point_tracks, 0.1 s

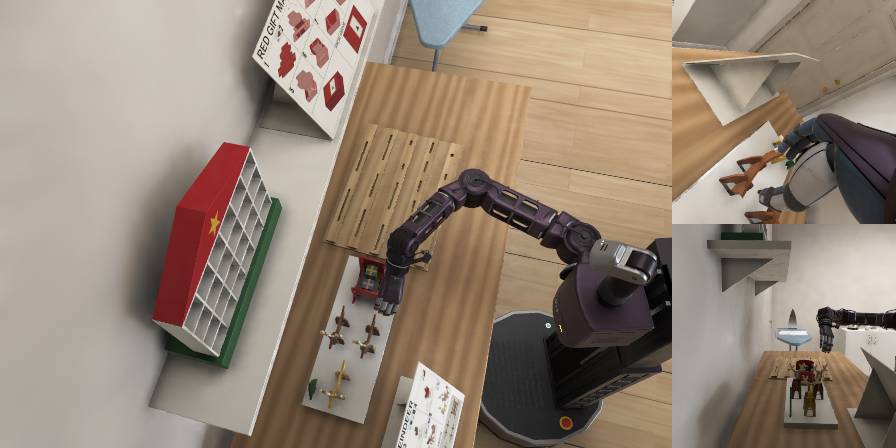R 148 217 1629, -17 49 86, -13 85 -51, 42, tips 13 12 105, 18 67 105, 3 67 105, -10 67 103, -23 69 92. Base. Camera 1794, -8 -42 -90
0: (399.5, 284.0, 1.526)
1: (389.2, 291.0, 1.645)
2: (387.4, 311.7, 1.613)
3: (0.013, 0.012, 0.105)
4: (0.018, 0.067, 0.105)
5: (0.003, 0.067, 0.105)
6: (-0.010, 0.067, 0.103)
7: (-0.023, 0.069, 0.092)
base: (0.000, 0.000, 0.000)

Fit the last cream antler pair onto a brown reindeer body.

done
